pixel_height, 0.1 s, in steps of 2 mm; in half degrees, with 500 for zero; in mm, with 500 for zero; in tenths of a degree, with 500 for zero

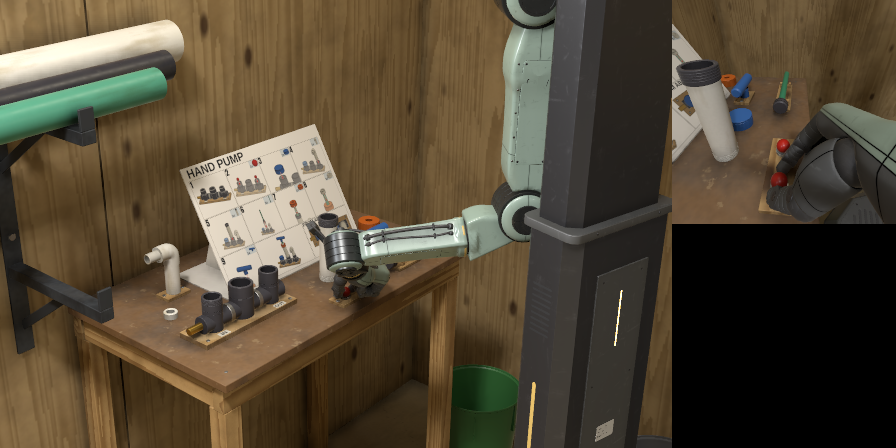R 20 992 1942, -35 82 46, 79 0 61, 7, tips 19 37 149, 21 75 151, 8 52 90, -13 49 80. Base. Camera 1801, 0 40 92, 100 0 0

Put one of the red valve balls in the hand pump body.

R346289404500500500493t501509498i501490497m500500497r500500497 B500500500
